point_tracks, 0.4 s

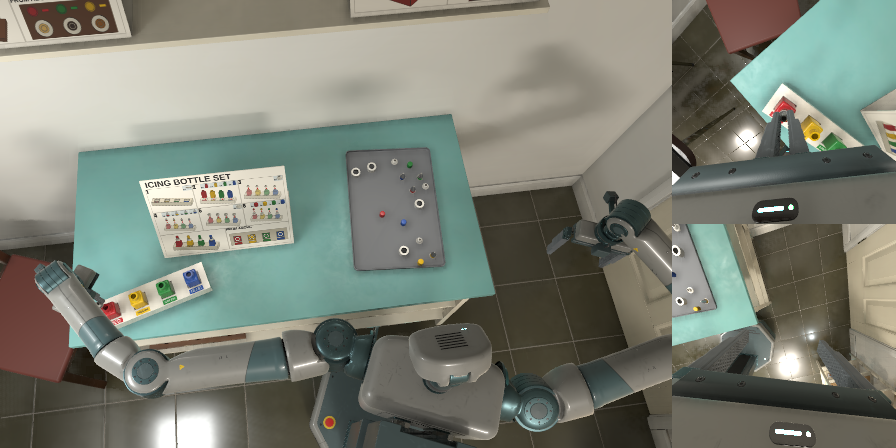R 643 84 1420, -2 37 93, 96 25 -8, 128. L -687 229 1529, -3 37 93, 36 -86 35, 13. Base. Camera 1659, 2 -36 -93
0: (597.2, 239.3, 1.308)
1: (548.1, 247.3, 1.426)
2: (603.5, 261.7, 1.414)
10: (78.6, 292.1, 1.417)
11: (99.2, 297.4, 1.535)
12: (93.3, 307.8, 1.523)
base: (0.000, 0.000, 0.000)

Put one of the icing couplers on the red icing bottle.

0: (597.3, 239.5, 1.308)
1: (548.2, 247.4, 1.425)
2: (603.6, 261.8, 1.414)
10: (84.1, 294.9, 1.433)
11: (103.2, 301.6, 1.549)
12: (99.6, 308.0, 1.542)
